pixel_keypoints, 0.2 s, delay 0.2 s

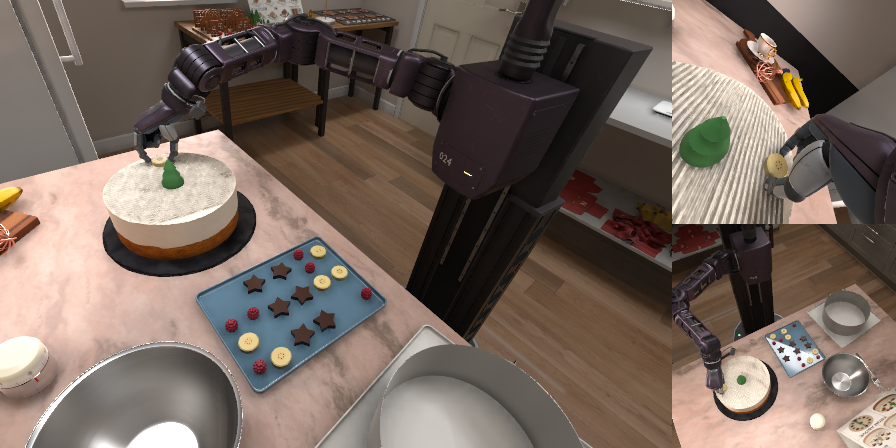R -361 -136 727, -14 75 64, -95 7 -29, 19, tips 12 17 104, 13 61 105, 5 37 60, -8 35 53, -18 33 48. Base. Camera 527, 11 -75 -66

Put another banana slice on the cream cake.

R312314500336399501311400499t500498500i500503500m500500503r500499503l500500501 B500500500
